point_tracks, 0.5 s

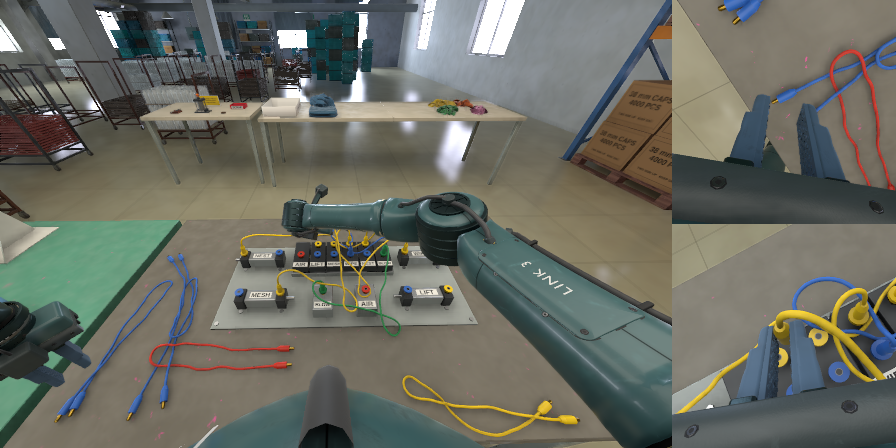R -43 7 691, 20 11 97, 96 17 -22, 11. L -457 248 383, 0 78 63, 62 -49 62, 24. Base. Head -2 39. Camera 586, 0 -78 -63
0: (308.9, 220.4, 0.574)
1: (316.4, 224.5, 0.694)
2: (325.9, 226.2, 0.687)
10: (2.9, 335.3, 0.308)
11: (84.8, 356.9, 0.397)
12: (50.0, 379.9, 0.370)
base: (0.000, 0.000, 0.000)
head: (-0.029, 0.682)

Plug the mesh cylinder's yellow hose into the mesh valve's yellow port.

0: (322.0, 228.9, 0.595)
1: (328.8, 231.7, 0.714)
2: (334.9, 232.9, 0.710)
10: (3.1, 335.2, 0.308)
11: (84.8, 356.8, 0.397)
12: (50.0, 379.8, 0.370)
head: (-0.028, 0.682)
